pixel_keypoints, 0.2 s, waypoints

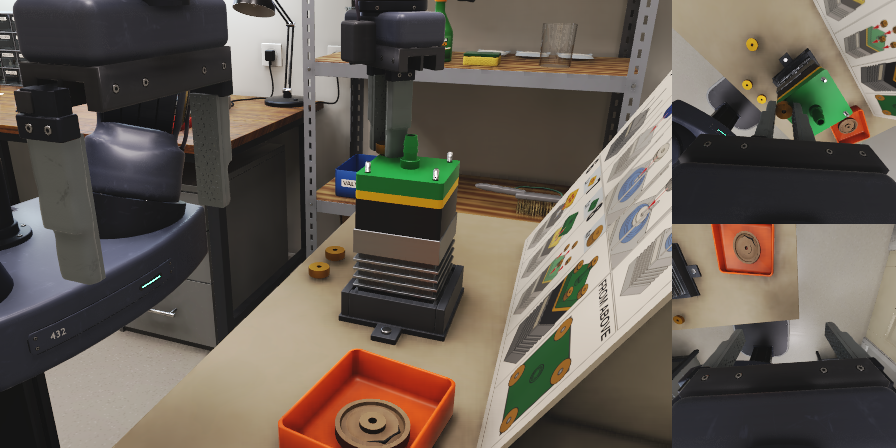R -105 -4 347, -1 93 37, -37 34 -86, 110. L 51 -82 584, 0 93 37, 41 33 -85, 21. Camera 301, 0 -93 -37

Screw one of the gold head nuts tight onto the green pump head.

R297162501381441500239553500 L553182500550378514550371486
